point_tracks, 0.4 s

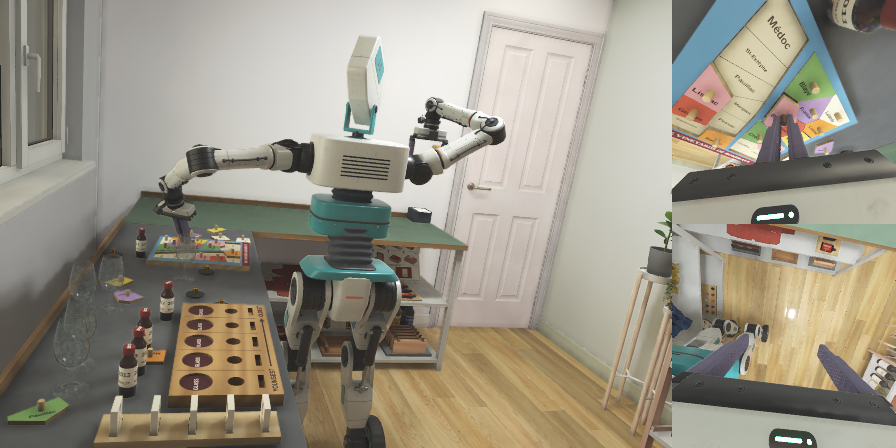R 369 -233 2118, -13 97 22, 96 7 27, 128. L -579 58 1947, 3 79 62, -94 -19 29, 11. Base. Camera 614, 13 -97 -22
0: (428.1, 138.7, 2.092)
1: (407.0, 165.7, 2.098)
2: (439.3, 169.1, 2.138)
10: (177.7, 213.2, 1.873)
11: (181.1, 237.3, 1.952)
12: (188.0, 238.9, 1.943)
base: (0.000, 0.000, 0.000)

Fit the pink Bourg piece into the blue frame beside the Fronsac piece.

10: (177.6, 213.6, 1.875)
11: (182.3, 238.1, 1.951)
12: (186.7, 239.1, 1.945)
